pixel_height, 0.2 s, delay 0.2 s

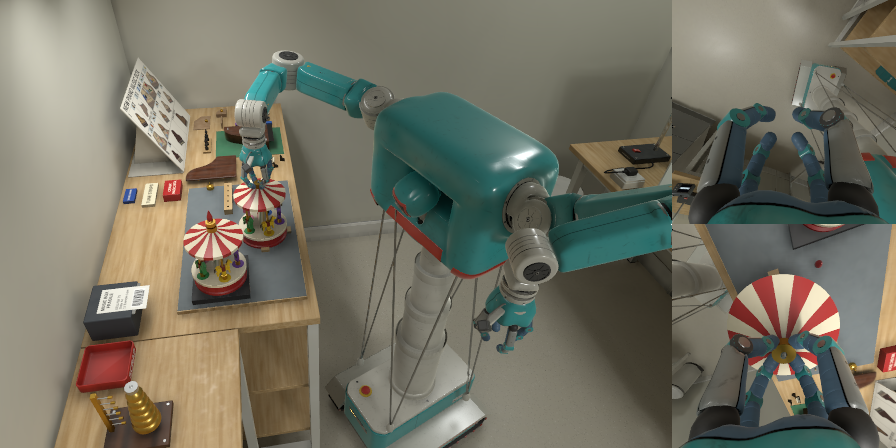R -204 806 1115, 0 100 0, -62 0 78, 18, tips 0 -16 123, 16 0 123, 0 16 123, -16 0 123. L 321 755 562, 0 100 1, -100 0 6, 30, tips 0 22 123, 22 0 123, 0 -21 123, -22 0 123. Base. Camera 1010, 1 65 76, 100 -2 0

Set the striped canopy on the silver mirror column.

R258184195500500501505t500497500i503500500m500503500r497500500 L498335255i499500500m500500500r501500500 B500500500
